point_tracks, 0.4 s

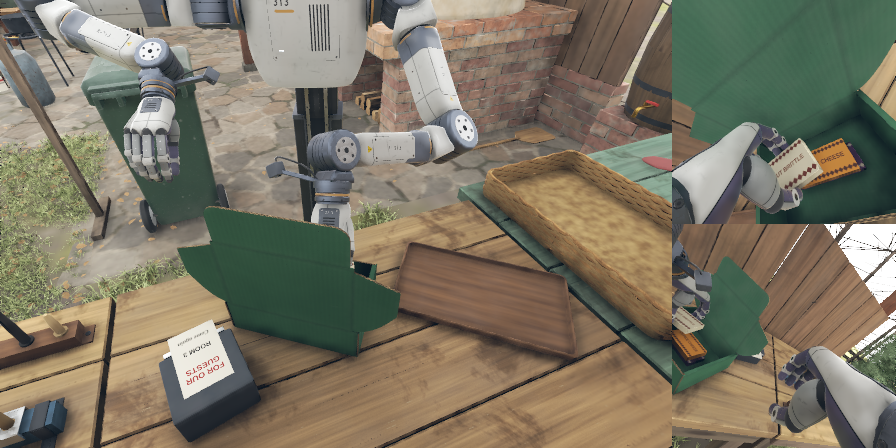R -318 -100 677, 4 93 36, 8 36 -93, 35, tips 15 22 124, 21 72 126, 4 72 125, -13 72 122, -27 74 109. L -23 92 653, 3 75 66, 9 -66 75, 53, tips 15 -11 125, 24 -80 126, 6 -79 125, -10 -43 56, -22 -42 51. Base. Camera 605, -2 -75 -66
0: (154.6, 104.9, 0.634)
1: (174.0, 167.7, 0.703)
2: (163.5, 174.1, 0.652)
3: (0.015, 0.022, 0.124)
4: (0.021, 0.072, 0.126)
5: (0.004, 0.072, 0.125)
6: (-0.013, 0.072, 0.122)
7: (-0.027, 0.074, 0.109)
10: (319.0, 224.3, 0.574)
11: (324.8, 258.3, 0.680)
12: (320.4, 288.8, 0.626)
13: (0.015, -0.011, 0.125)
14: (0.024, -0.080, 0.126)
15: (0.006, -0.079, 0.125)
16: (-0.010, -0.043, 0.056)
17: (-0.022, -0.042, 0.051)
base: (0.000, 0.000, 0.000)

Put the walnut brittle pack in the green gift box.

0: (154.7, 104.8, 0.634)
1: (174.1, 167.7, 0.704)
2: (163.7, 174.1, 0.652)
3: (0.015, 0.021, 0.124)
4: (0.021, 0.073, 0.125)
10: (296.9, 238.9, 0.597)
11: (307.5, 273.1, 0.697)
12: (297.7, 296.5, 0.655)
13: (0.015, -0.023, 0.124)
14: (0.023, -0.075, 0.126)
15: (0.006, -0.072, 0.124)
16: (-0.010, -0.044, 0.055)
17: (-0.021, -0.042, 0.051)
